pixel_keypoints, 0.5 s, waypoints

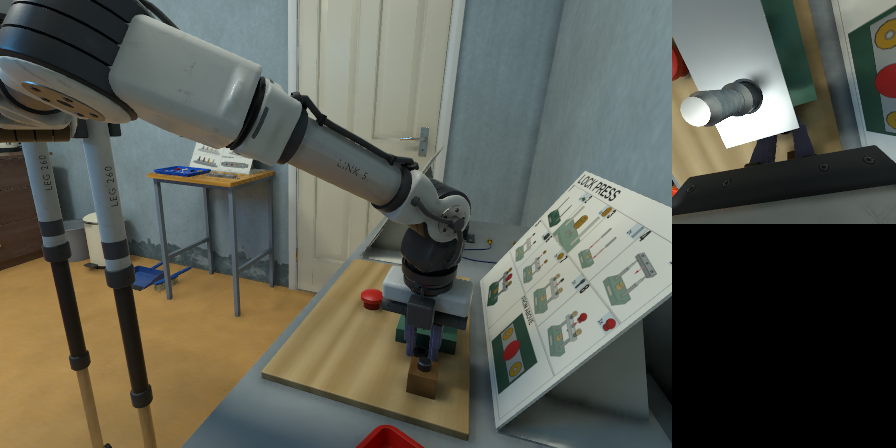R 126 183 527, 4 90 44, 91 15 -39, 21. Base. Camera 352, 4 -95 -29

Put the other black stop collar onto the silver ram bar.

R596562461571666456596668481
